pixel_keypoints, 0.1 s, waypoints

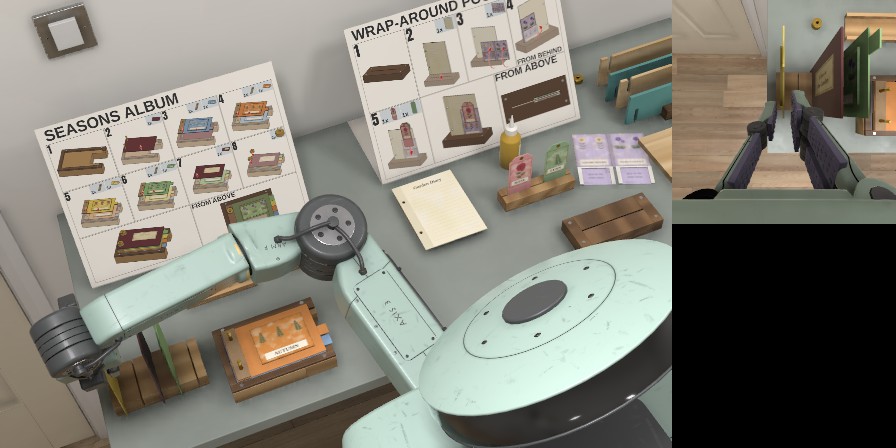R -351 210 1418, -6 26 96, 93 -33 15, 16. Base. Camera 1337, -9 -65 -76

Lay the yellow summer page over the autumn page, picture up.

R250694500258712501272705499
